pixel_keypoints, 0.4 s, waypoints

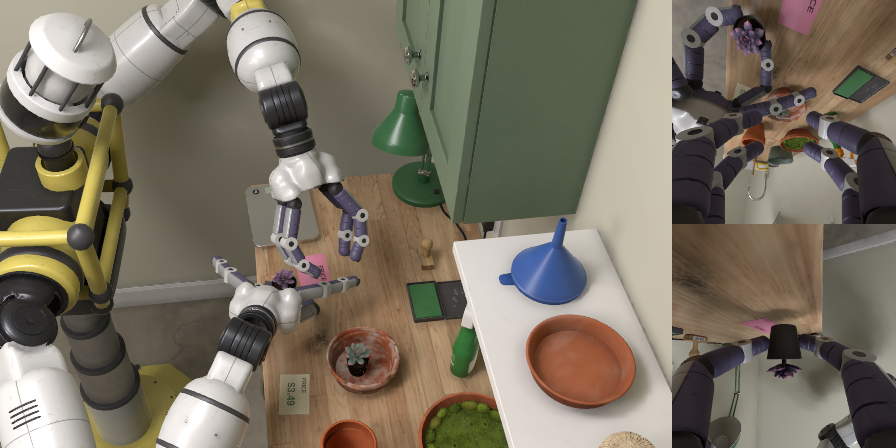R -118 130 1904, 18 -30 94, -98 -14 14, 44, tips 29 -34 229, 29 35 237, -29 160 210, -29 -160 210. L -15 71 1757, 27 93 26, 87 -35 34, 72, tips 29 49 234, 29 -49 234, -29 -48 234, -29 48 235. Camera 1559, -1 -69 -73

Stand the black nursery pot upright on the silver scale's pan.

R433561530456537529436532528t500507498i500489497m500500500r500500500 L496455480529524480495546481t500500500i500500500m500500500r500499500
